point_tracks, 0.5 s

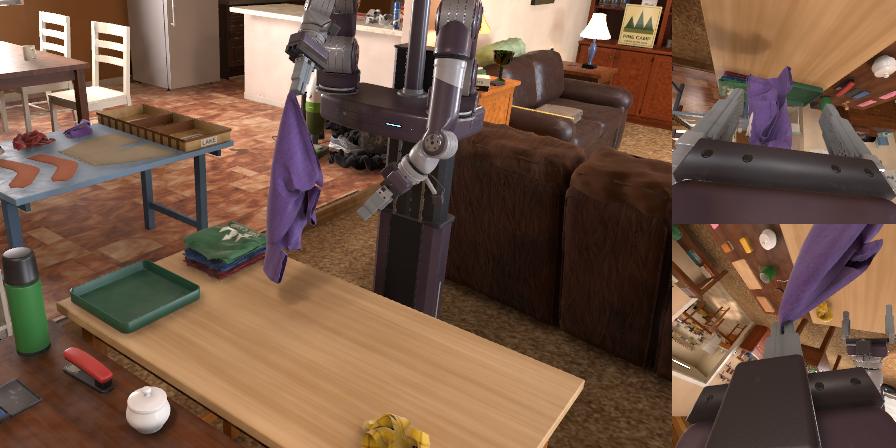R -89 -315 1493, -23 94 -25, 63 34 69, 3. L 86 -38 1512, -63 62 48, -42 25 -87, 94. Base. Camera 1711, 5 -91 -40
0: (309.1, 42.5, 1.523)
1: (293.4, 85.0, 1.485)
2: (300.2, 89.8, 1.501)
10: (406.5, 173.6, 1.455)
11: (362.6, 212.6, 1.463)
12: (380.3, 201.5, 1.562)
base: (0.000, 0.000, 0.000)

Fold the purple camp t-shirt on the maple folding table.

0: (309.2, 42.5, 1.524)
1: (293.5, 84.9, 1.485)
2: (300.3, 89.8, 1.501)
10: (375.6, 184.6, 1.486)
11: (332.0, 221.1, 1.504)
12: (357.4, 212.5, 1.596)
